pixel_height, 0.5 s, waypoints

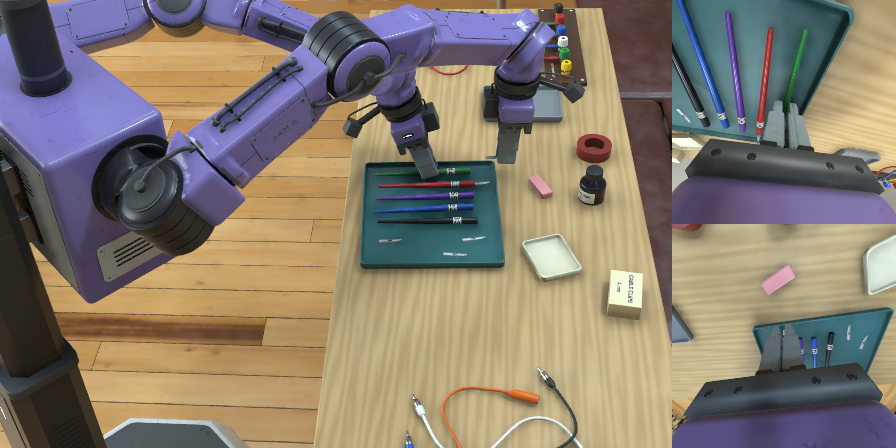R 211 998 1275, -6 100 1, -2 0 -100, 6. L 89 1051 1317, 31 95 -1, 3 0 100, 8. Camera 1074, -4 66 75, 100 6 0

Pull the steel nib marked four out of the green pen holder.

R545204076499494501495 L427167020500500500501
